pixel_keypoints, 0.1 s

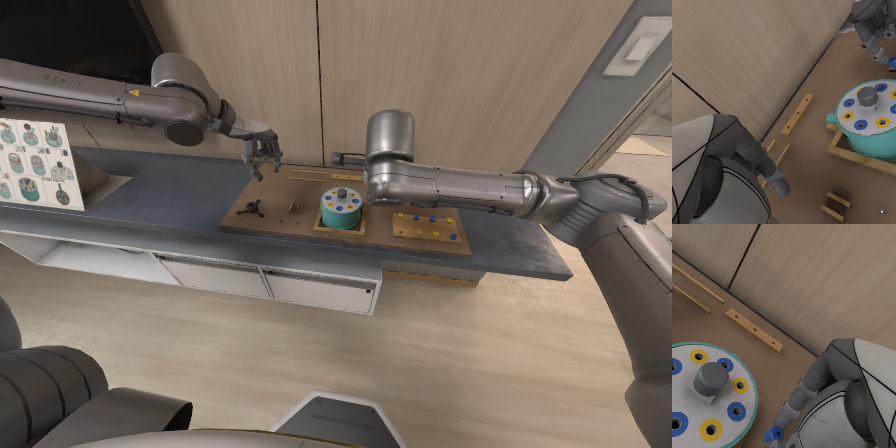R 91 -71 583, 0 69 72, 18 -71 68, 3, tips 16 36 134, 17 63 135, 7 48 72, -11 45 63. L -173 -133 568, 0 70 71, -64 54 -54, 19, tips 14 -26 134, 16 -75 135, 7 -47 80, -11 -43 72. Base. Head 9 45. Camera 480, 0 -70 -71

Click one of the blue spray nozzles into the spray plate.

R525383505520450510521445500t500505499i500496499m500500500r500500500 L419348500426424504436417496t500500500i500500500m500500500r500500500 B500500500
